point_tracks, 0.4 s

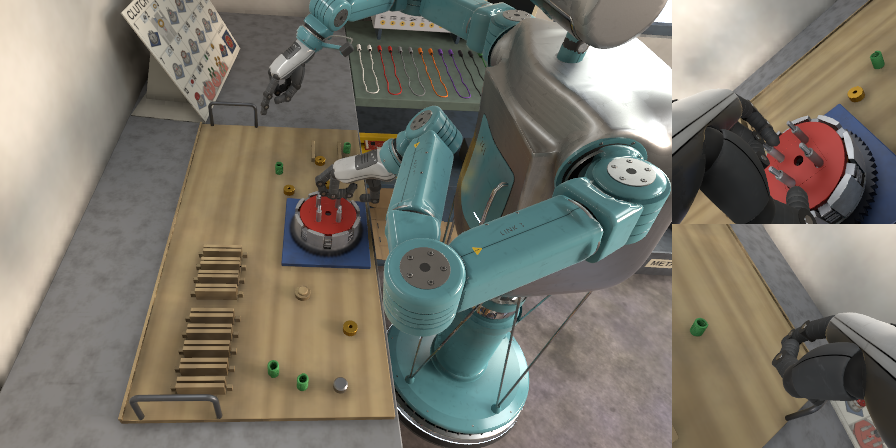R -113 -281 1069, -8 70 71, -88 28 -37, 0, tips 33 78 95, 29 110 122, 5 40 64. L 19 -45 873, -16 60 78, 99 10 13, 30, tips 16 -16 108, 16 -79 108, 6 -44 70. Base. Camera 1552, 8 -69 -72
0: (286.3, 52.1, 0.984)
1: (290.1, 101.1, 1.073)
2: (282.1, 102.6, 1.066)
3: (0.033, 0.078, 0.095)
4: (0.029, 0.110, 0.122)
5: (0.005, 0.040, 0.064)
10: (357.8, 153.4, 0.779)
11: (358.1, 200.7, 0.876)
12: (331.8, 197.8, 0.870)
13: (0.016, -0.016, 0.108)
14: (0.016, -0.079, 0.108)
15: (0.006, -0.044, 0.070)
base: (0.000, 0.000, 0.000)

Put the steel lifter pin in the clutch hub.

3: (0.033, 0.079, 0.095)
4: (0.029, 0.109, 0.122)
10: (358.2, 149.8, 0.774)
11: (358.6, 197.8, 0.870)
12: (331.9, 194.8, 0.864)
13: (0.016, -0.015, 0.108)
14: (0.015, -0.079, 0.108)
15: (0.006, -0.044, 0.074)
